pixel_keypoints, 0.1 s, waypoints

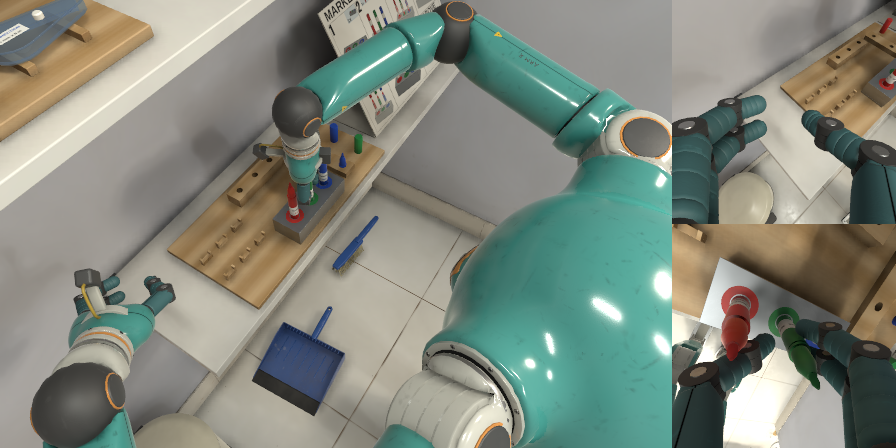R -54 -71 889, 1 38 93, 5 -93 38, 16, tips 0 -16 146, 12 18 148, -12 16 147. L -276 87 638, -20 -32 93, 97 -20 14, 29, tips 0 24 145, 12 -23 146, -12 -22 146. Base. Camera 790, -2 -57 -82

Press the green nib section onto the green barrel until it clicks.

R466393501470456500471427502t500496500i500504500m500495497 L274666500316587500276601499t500500500i500499500m500499500 B499500500
